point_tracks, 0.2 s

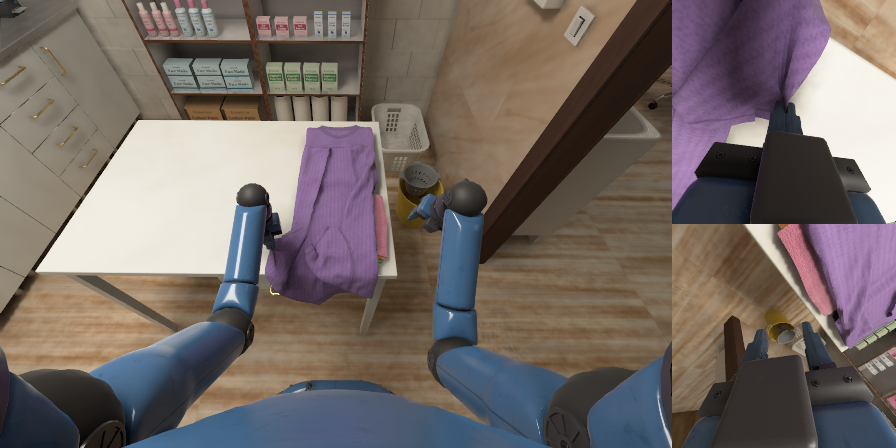R 239 -8 788, -10 19 98, -85 -53 1, 51. L -208 62 891, 0 57 82, -97 20 -14, 4. Base. Head 0 55. Camera 1582, 0 -57 -82
0: (440.6, 210.4, 0.670)
1: (431.4, 227.0, 0.787)
2: (409.8, 213.5, 0.788)
10: (261.0, 220.8, 0.792)
11: (265.3, 243.3, 0.889)
12: (272.9, 241.7, 0.892)
base: (0.000, 0.000, 0.000)
head: (-0.002, 0.959)

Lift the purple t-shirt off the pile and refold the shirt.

10: (260.3, 218.1, 0.776)
11: (265.5, 240.7, 0.875)
12: (273.1, 238.9, 0.878)
